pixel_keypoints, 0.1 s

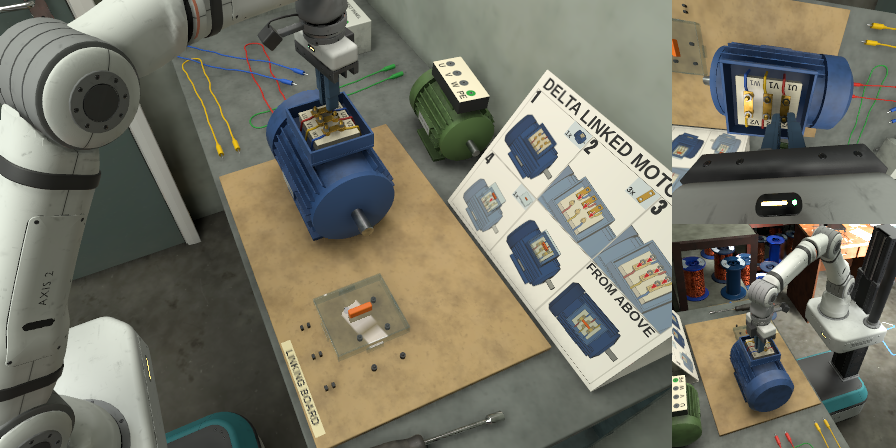R -12 -210 819, 5 61 79, -56 -64 53, 9. Base. Camera 754, -5 -62 -78

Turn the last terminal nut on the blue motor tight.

R487216498495318502489309496 B500500500
